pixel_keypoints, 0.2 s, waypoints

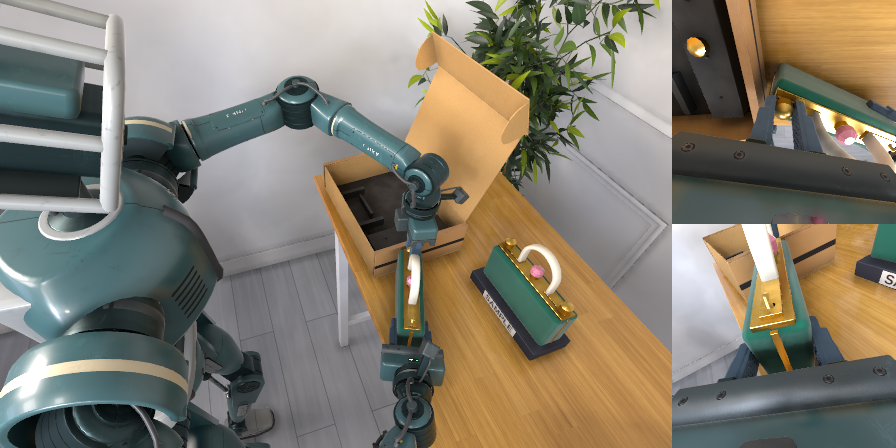R 149 209 789, 12 -49 86, 99 7 -10, 52. L 166 54 841, 3 68 73, 7 73 -68, 20. Base. Camera 777, -2 -68 -73

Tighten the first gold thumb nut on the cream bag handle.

R574725504556650503587655504 L582476499574540508576530490 B500500500
